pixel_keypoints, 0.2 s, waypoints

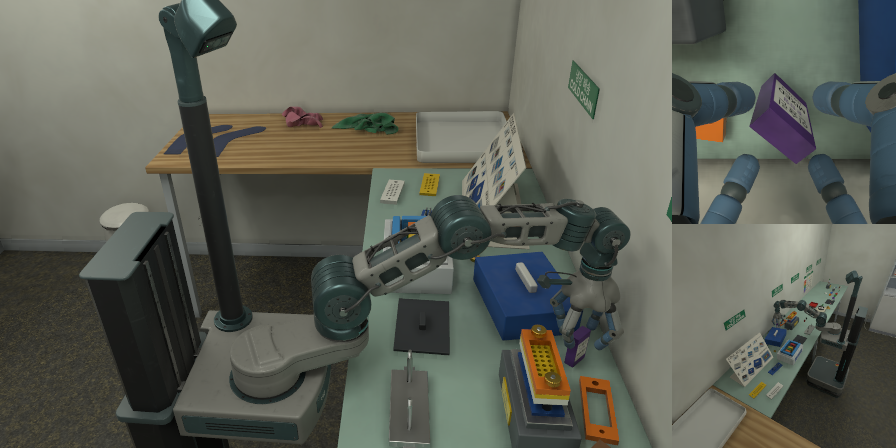R 534 236 1215, 5 86 51, 78 -35 51, 64, tips 0 -41 158, 41 0 158, 0 41 157, -42 0 158. Base. Camera 1789, -5 -85 -52

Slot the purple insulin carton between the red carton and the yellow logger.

R752594500734671503751649497t500512500i488500500m500488500r512500500 B500500500
